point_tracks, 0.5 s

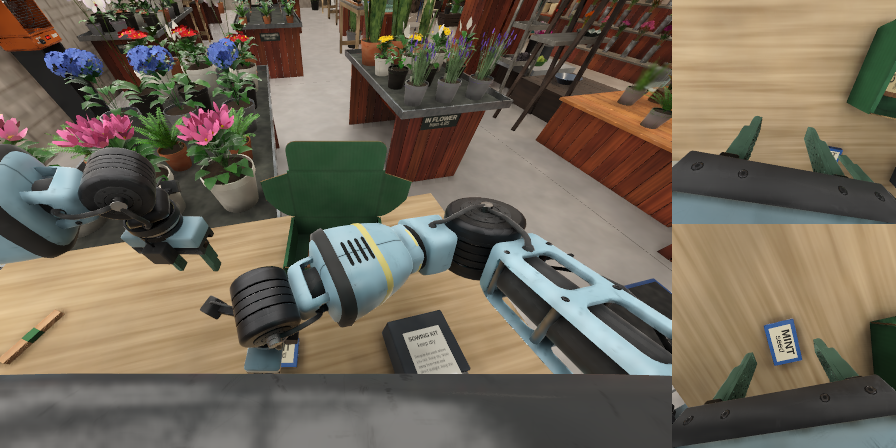R -120 226 425, -17 62 76, 0 -78 63, 80. L -278 81 450, 0 64 77, 100 1 -1, 60. Base. Head 0 50. Camera 548, 0 -64 -77
0: (268.2, 324.8, 0.333)
1: (266.7, 373.8, 0.393)
2: (275.9, 315.0, 0.456)
10: (161.4, 225.6, 0.358)
11: (216.7, 263.3, 0.450)
12: (177.2, 262.8, 0.451)
base: (0.000, 0.000, 0.000)
head: (0.001, 0.871)

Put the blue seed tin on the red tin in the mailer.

0: (275.3, 334.7, 0.366)
1: (272.8, 378.0, 0.427)
2: (280.5, 323.6, 0.489)
10: (162.0, 225.4, 0.358)
11: (217.0, 263.2, 0.450)
12: (177.5, 262.6, 0.451)
